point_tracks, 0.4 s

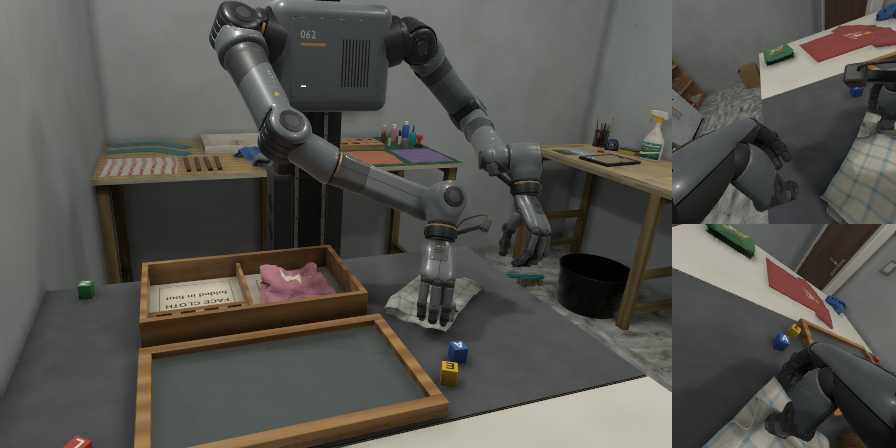R 206 170 1000, -4 92 39, -23 38 -90, 48, tips 17 14 124, 26 79 125, 6 79 124, -15 79 121. L 390 70 1113, -37 87 33, -47 -48 74, 26, tips 17 -25 123, 25 -68 124, 6 -68 125, -15 -69 121. Base. Camera 541, 4 -93 -36
0: (445.9, 254.5, 0.952)
1: (439.3, 299.5, 1.030)
2: (437.6, 317.7, 0.969)
3: (0.017, 0.014, 0.124)
4: (0.026, 0.079, 0.125)
5: (0.006, 0.079, 0.124)
6: (-0.015, 0.079, 0.121)
10: (538.0, 207.0, 1.072)
11: (503.2, 249.0, 1.130)
12: (518.5, 260.1, 1.096)
13: (0.017, -0.025, 0.123)
14: (0.025, -0.068, 0.124)
15: (0.006, -0.068, 0.125)
16: (-0.015, -0.069, 0.121)
base: (0.000, 0.000, 0.000)

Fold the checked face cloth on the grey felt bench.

0: (447.6, 240.6, 0.942)
1: (439.8, 287.1, 1.020)
2: (439.9, 304.8, 0.958)
4: (0.027, 0.080, 0.125)
6: (-0.015, 0.079, 0.120)
10: (537.8, 206.9, 1.072)
11: (503.2, 249.0, 1.130)
12: (518.4, 260.1, 1.095)
15: (0.006, -0.069, 0.125)
